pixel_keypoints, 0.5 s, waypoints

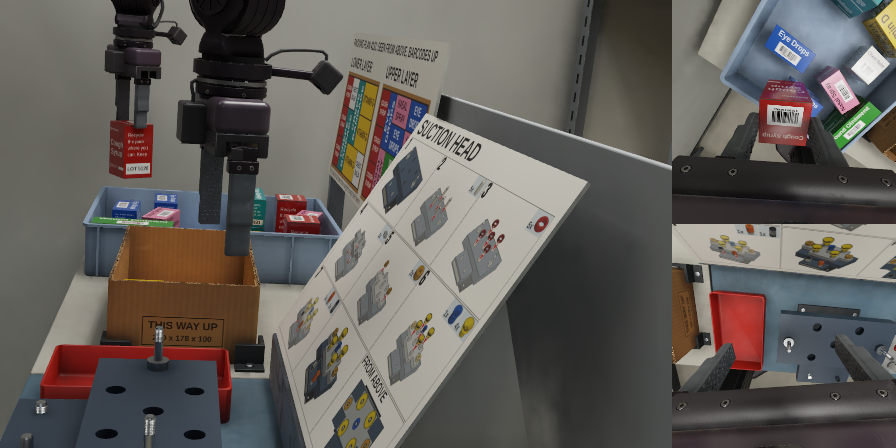R -105 2 820, -9 97 21, 33 23 -91, 110. L -350 -180 1508, -9 97 22, 64 23 -73, 54. Base. Camera 409, 9 -97 -22

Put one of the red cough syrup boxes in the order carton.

R395309498373479499402530499 L313253368313378365308368376 B500500500
